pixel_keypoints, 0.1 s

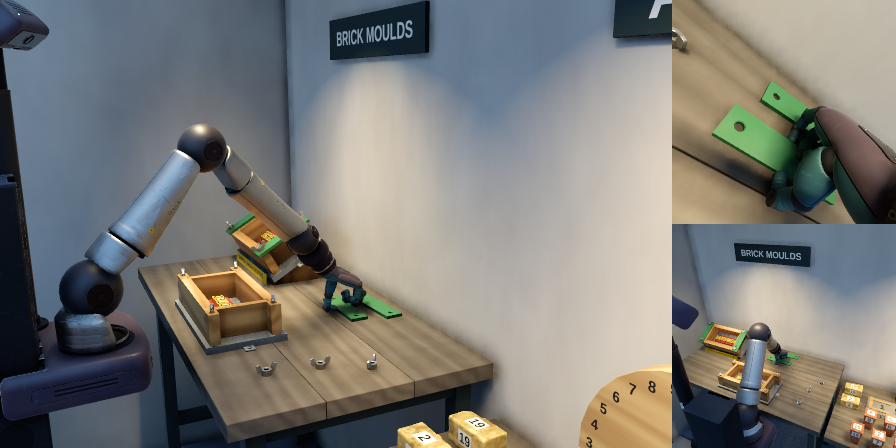R 21 221 1658, 2 98 22, 91 -11 40, 24, tips 16 20 107, 17 74 107, 7 43 68, -9 40 60, -21 40 54. Base. Camera 575, -2 -98 -22

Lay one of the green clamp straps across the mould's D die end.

R507558499502626501512624498t501517495i503483494m500500497r500501497l500500498
